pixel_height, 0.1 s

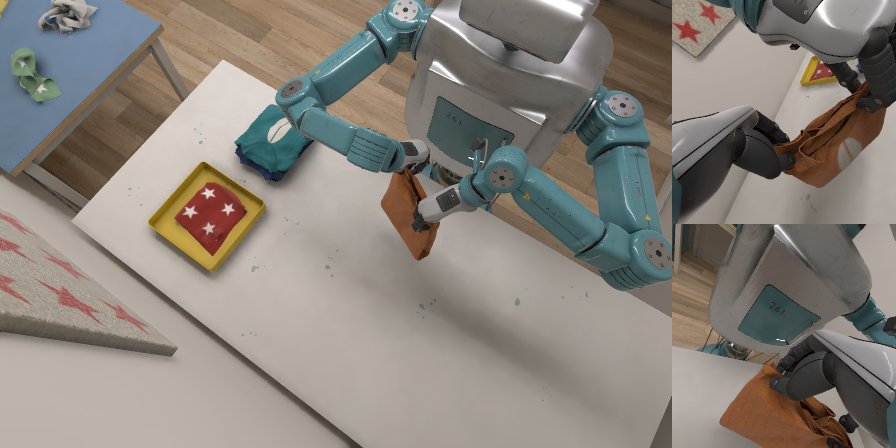R 118 894 457, 0 100 0, 91 0 41, 4, tips 19 39 124, 21 58 126, 4 57 125. L 163 894 334, 0 100 0, 94 0 34, 2, tips 15 -42 122, 22 -59 125, 4 -58 125. Base. Camera 1196, -4 94 35, 100 5 0

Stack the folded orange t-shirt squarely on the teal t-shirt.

R405168304500496500496t499521491i499484494m500493497 L431218303500496500498t502484493i499513495m500506498 B500500500
